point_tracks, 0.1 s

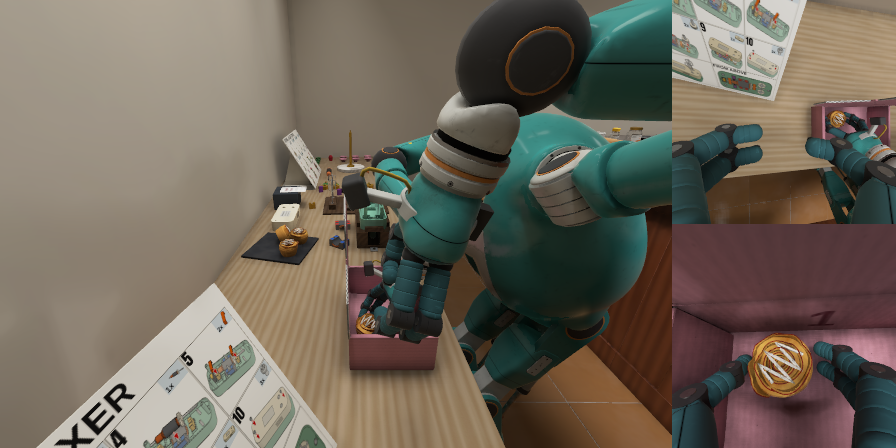R 70 214 628, -47 83 29, -1 -33 94, 66, tips 0 -42 145, 12 39 147, -12 43 146. L 55 82 321, -25 80 55, 9 -54 83, 40, tips 0 29 129, 12 -28 130, -12 -28 130. Base. Camera 479, -3 -92 -40
0: (400.1, 281.6, 0.593)
1: (371.7, 341.3, 0.587)
2: (366.8, 314.0, 0.668)
3: (0.000, -0.042, 0.145)
4: (0.012, 0.039, 0.147)
5: (-0.012, 0.043, 0.146)
10: (437.1, 206.4, 0.255)
11: (386.0, 280.6, 0.345)
12: (389.2, 323.8, 0.296)
13: (0.000, 0.029, 0.129)
14: (0.012, -0.028, 0.130)
15: (-0.012, -0.028, 0.130)
base: (0.000, 0.000, 0.000)

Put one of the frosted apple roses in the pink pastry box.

0: (400.7, 280.5, 0.593)
1: (372.4, 340.4, 0.587)
2: (367.3, 312.9, 0.668)
3: (0.000, -0.041, 0.146)
4: (0.012, 0.040, 0.147)
5: (-0.012, 0.046, 0.147)
10: (436.7, 206.5, 0.255)
11: (385.7, 280.7, 0.346)
12: (388.9, 323.7, 0.296)
15: (-0.012, -0.027, 0.130)
